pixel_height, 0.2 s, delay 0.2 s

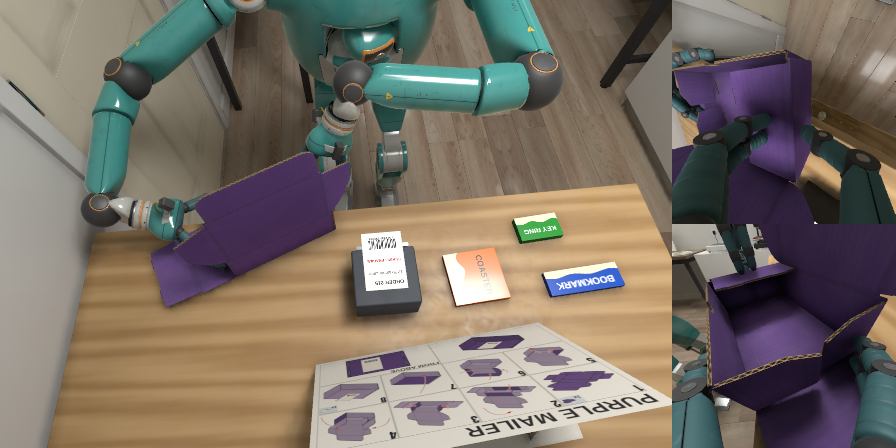R -292 755 378, 91 41 0, 0 0 -100, 126, tips 0 -82 142, 12 81 143, -12 81 143. L -102 709 450, -40 88 -27, 84 47 26, 34, tips 0 27 145, 12 -23 146, -12 -26 147. Base. Camera 789, -7 89 45, 100 8 0

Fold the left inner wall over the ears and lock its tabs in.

R224226034i500500500m500500500 L311184076500498500502t500500500i500496502m500500500 B500500500
